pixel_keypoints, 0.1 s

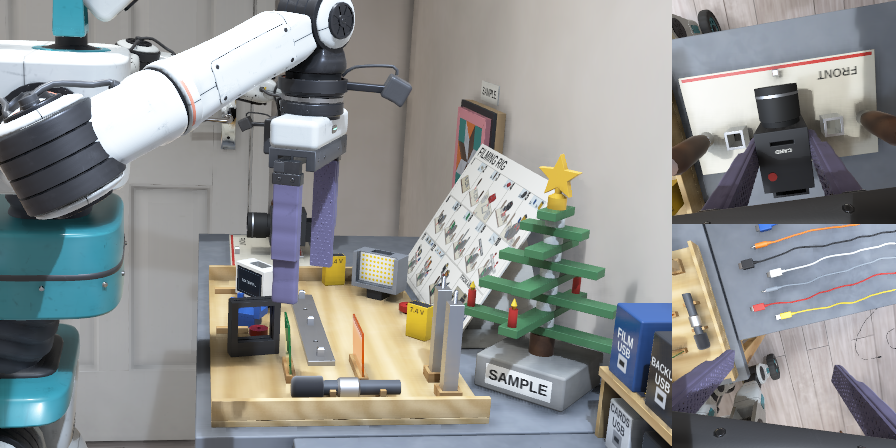R -33 50 987, -5 97 23, -24 22 -95, 128. L -108 -7 1931, -6 97 23, -13 -24 96, 58. Base. Camera 535, 5 -97 -24

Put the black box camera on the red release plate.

R473400500 L449409500445490497448501504 B500500500
